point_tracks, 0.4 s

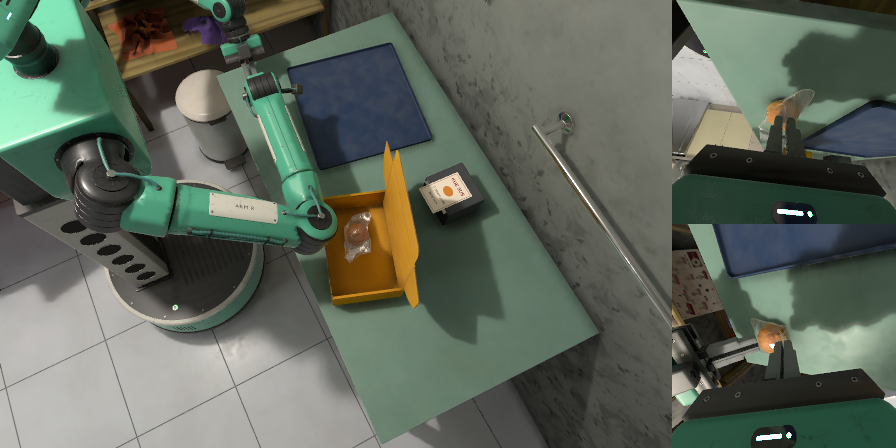R -212 -350 1352, -17 -13 98, 31 93 18, 2. L -239 -410 1381, 24 83 51, 93 -34 12, 6. Base. Camera 1187, 0 -36 -93
0: (261.4, 94.0, 1.235)
1: (259.1, 96.0, 1.351)
2: (261.7, 103.5, 1.354)
10: (238.7, 39.4, 1.320)
11: (257.0, 80.4, 1.383)
12: (248.5, 83.1, 1.380)
base: (0.000, 0.000, 0.000)

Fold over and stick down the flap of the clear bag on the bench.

0: (260.7, 91.9, 1.235)
1: (258.6, 94.5, 1.350)
2: (261.4, 102.5, 1.354)
10: (238.9, 39.1, 1.324)
11: (257.5, 80.1, 1.385)
12: (248.3, 83.0, 1.382)
